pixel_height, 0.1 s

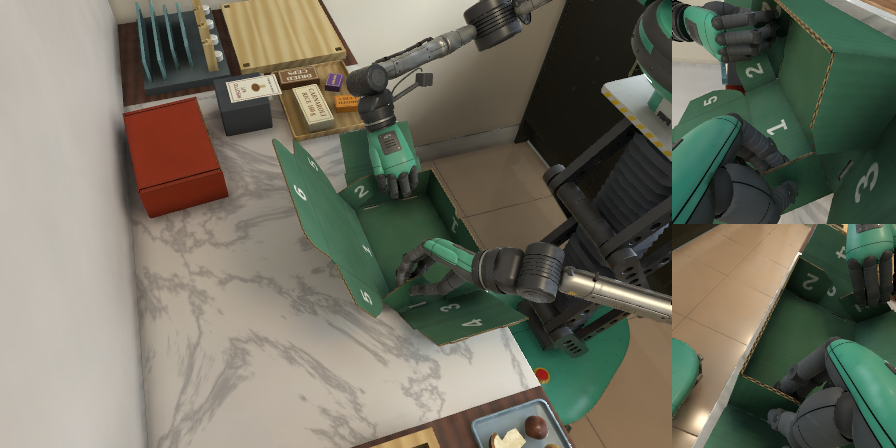R 142 739 678, 23 97 7, 25 1 -97, 0, tips 16 40 124, 23 51 125, 5 53 126, -13 54 123, -28 50 110. L 129 717 429, -63 76 -18, 29 2 -96, 0, tips 16 -43 121, 19 -55 125, 3 -55 124, -12 -55 123, -28 -53 109. Base. Camera 779, 0 79 62, 100 0 0

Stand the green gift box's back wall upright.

R406187032501500500500t503532483i496482491m500492496r502493497l500501500 L417288057495500518500t503477488i500519491m501506497r501506498l500500500 B500500500
